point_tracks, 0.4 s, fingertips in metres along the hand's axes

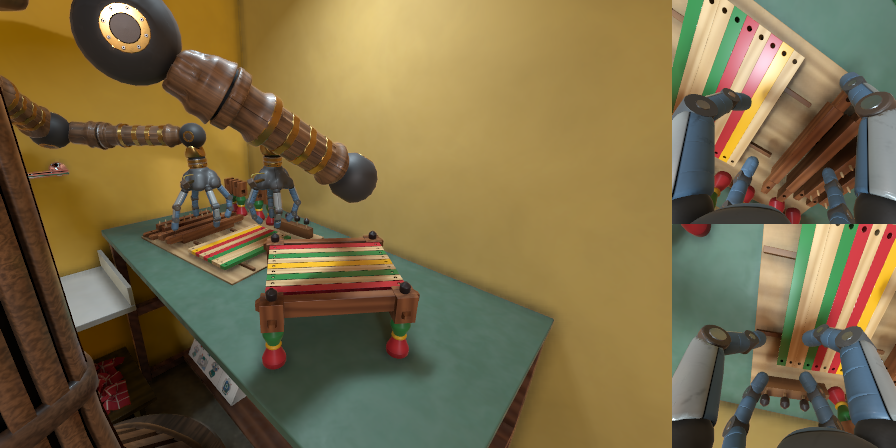R -209 -21 1112, -4 93 36, -34 -35 87, 76, tips 0 -48 179, 48 0 179, 0 48 179, -48 0 179. L -456 -21 1157, 5 95 32, -73 25 -63, 163, tips 0 110 179, 73 0 179, 0 -73 179, -109 0 179. Base. Camera 517, 3 -93 -37
0: (272.5, 182.5, 1.069)
1: (276.2, 221.8, 1.070)
2: (271.2, 212.4, 1.154)
3 thumb: (0.000, -0.048, 0.179)
4 index: (0.048, 0.000, 0.179)
5 middle: (0.000, 0.048, 0.179)
6 ring: (-0.048, 0.000, 0.179)
10: (200.5, 183.7, 1.119)
11: (179.7, 223.4, 1.099)
12: (230.6, 211.2, 1.215)
13 thumb: (0.000, 0.110, 0.179)
14 index: (0.073, 0.000, 0.179)
15 middle: (0.000, -0.073, 0.179)
16 ring: (-0.109, 0.000, 0.179)
base: (0.000, 0.000, 0.000)

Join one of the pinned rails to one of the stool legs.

0: (271.5, 163.1, 1.148)
1: (277.6, 199.5, 1.154)
2: (268.0, 192.5, 1.230)
4 index: (0.049, 0.000, 0.179)
5 middle: (0.000, 0.049, 0.179)
6 ring: (-0.049, 0.000, 0.179)
10: (179.1, 180.0, 1.155)
11: (169.5, 219.7, 1.120)
12: (197.4, 205.7, 1.273)
14 index: (0.054, 0.000, 0.179)
15 middle: (0.000, -0.054, 0.179)
16 ring: (-0.110, 0.000, 0.179)
